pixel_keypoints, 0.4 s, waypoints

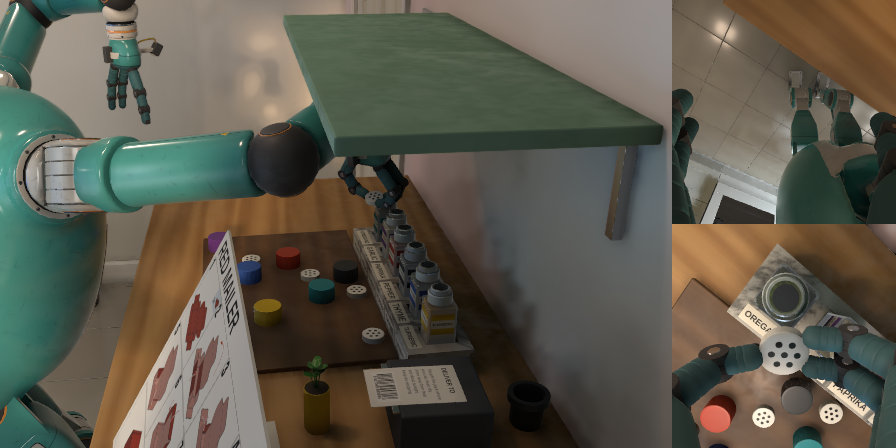R 70 -42 1343, 17 79 59, 78 26 -57, 25, tips 0 -22 129, 12 20 131, -12 19 131. L -427 -238 1557, 0 92 40, 60 32 -73, 126, tips 0 75 145, 12 -74 147, -12 -74 147. Base. Camera 617, 0 -92 -40

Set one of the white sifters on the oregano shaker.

R532379497534461495548467503t500511496i500488494m500489495 L289241500 B500500500
